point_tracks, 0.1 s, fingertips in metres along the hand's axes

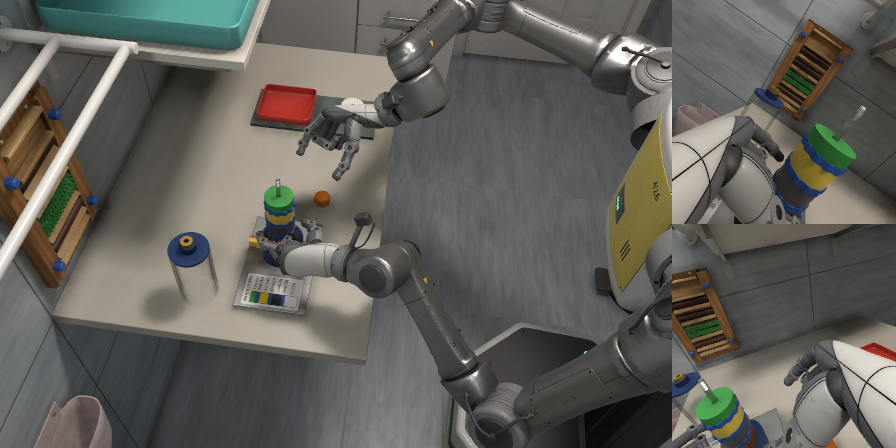R -31 -121 1169, -50 84 22, -73 -54 42, 50, tips 11 6 134, 16 96 136, 7 47 80, -11 43 72. L -99 10 1176, -37 -44 81, 92 -31 25, 49, tips 11 -6 134, 16 -96 135, 7 -47 80, -11 -44 71. Camera 1033, 3 -62 -79
0: (350.2, 103.5, 1.143)
1: (331.9, 168.7, 1.155)
2: (305.5, 150.4, 1.184)
3 thumb: (0.011, 0.006, 0.134)
4 index: (0.016, 0.096, 0.136)
5 middle: (0.007, 0.047, 0.080)
6 ring: (-0.011, 0.043, 0.072)
10: (303.8, 259.1, 1.078)
11: (299.8, 222.7, 1.184)
12: (265.8, 233.8, 1.167)
13 thumb: (0.011, -0.006, 0.134)
14 index: (0.016, -0.096, 0.135)
15 middle: (0.007, -0.047, 0.080)
16 ring: (-0.011, -0.044, 0.071)

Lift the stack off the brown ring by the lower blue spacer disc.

0: (350.3, 103.5, 1.142)
1: (331.9, 168.6, 1.154)
2: (305.6, 150.4, 1.183)
6 ring: (-0.011, 0.043, 0.071)
10: (301.7, 256.4, 1.085)
11: (298.0, 220.3, 1.191)
12: (264.1, 231.5, 1.174)
